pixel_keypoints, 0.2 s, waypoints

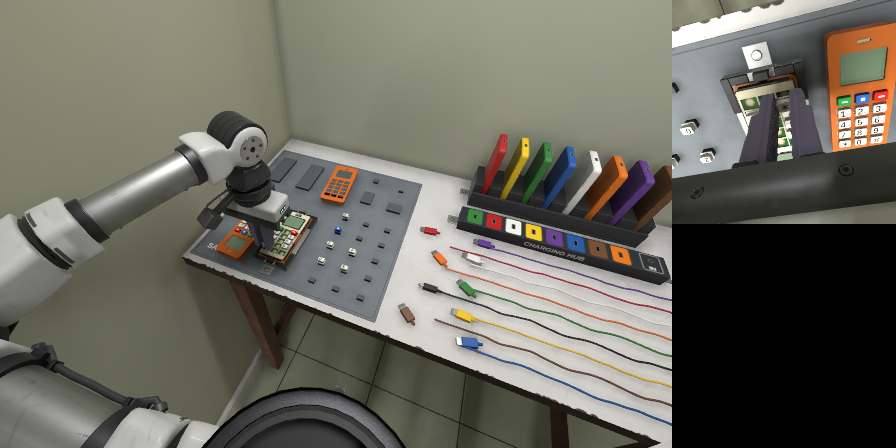R -139 32 603, 0 68 74, -93 -28 26, 11. Base. Camera 513, 0 -68 -74

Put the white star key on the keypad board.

R417459510434530510423524507 B500500500
